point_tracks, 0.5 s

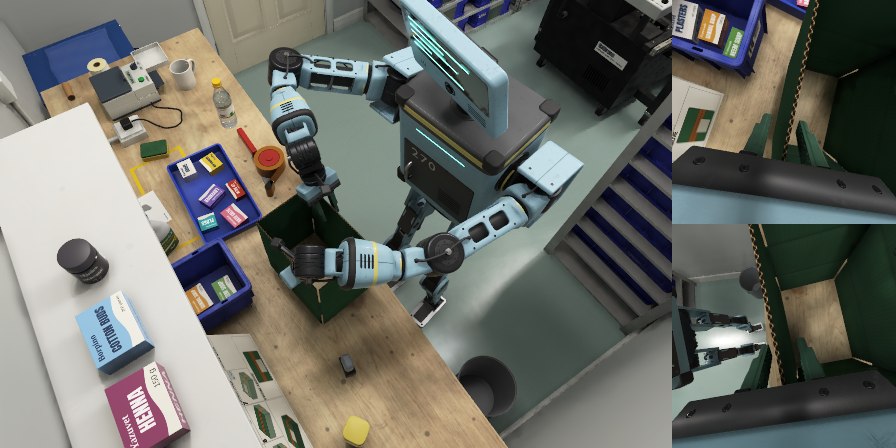R -20 -33 1349, 29 72 63, -76 57 -30, 36. L -103 128 1254, -22 21 95, 76 -58 30, 36. Base. Camera 1398, -2 -49 -87
0: (314.4, 178.6, 1.273)
1: (335.4, 205.9, 1.357)
2: (320.3, 217.1, 1.340)
10: (302.8, 266.2, 1.140)
11: (304.1, 265.3, 1.263)
12: (287.5, 278.1, 1.246)
base: (0.000, 0.000, 0.000)

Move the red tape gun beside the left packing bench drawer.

0: (303.4, 154.8, 1.237)
1: (324.3, 184.8, 1.323)
2: (308.5, 195.6, 1.306)
10: (307.8, 252.5, 1.083)
11: (307.5, 253.1, 1.206)
12: (292.4, 271.4, 1.185)
